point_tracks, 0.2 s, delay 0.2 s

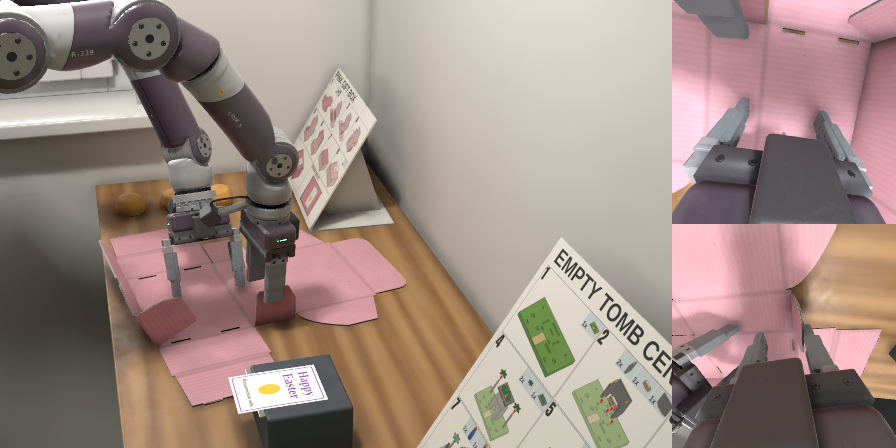R -110 92 1459, -8 85 52, 48 49 -73, 52. L -208 99 1546, 15 99 6, -93 16 -33, 94. Base. Camera 1673, 1 -89 -46
0: (267.1, 215.7, 1.398)
1: (253.8, 270.2, 1.486)
2: (273.7, 295.4, 1.433)
10: (195.9, 210.7, 1.539)
11: (172.7, 289.8, 1.528)
12: (241.0, 277.4, 1.565)
base: (0.000, 0.000, 0.000)

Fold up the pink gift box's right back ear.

0: (259.3, 219.3, 1.422)
1: (253.4, 272.4, 1.510)
2: (264.4, 291.0, 1.473)
10: (195.8, 215.8, 1.542)
11: (172.5, 294.8, 1.530)
12: (240.7, 282.4, 1.568)
base: (0.000, 0.000, -0.001)
